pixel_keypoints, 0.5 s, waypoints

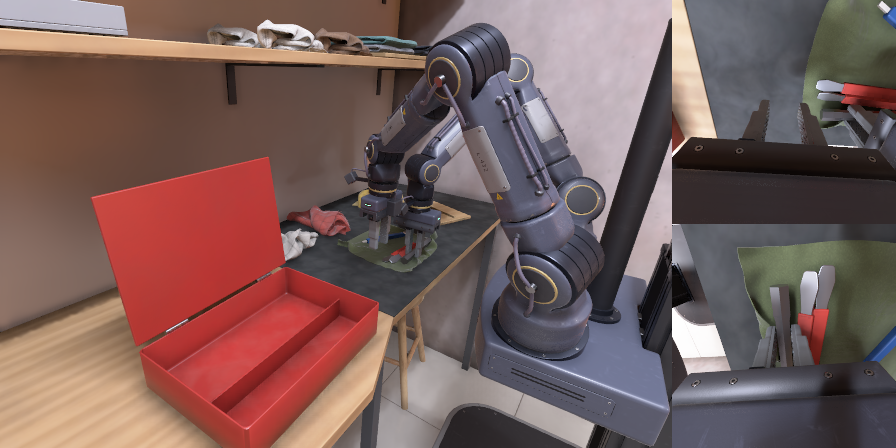R 208 73 1018, -2 93 38, -81 -24 54, 17. L 104 41 923, -3 93 38, 63 -28 72, 34. Base. Camera 471, 2 -93 -38

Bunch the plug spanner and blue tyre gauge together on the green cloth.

R581468494581534496572529492 L545453500 B500500500
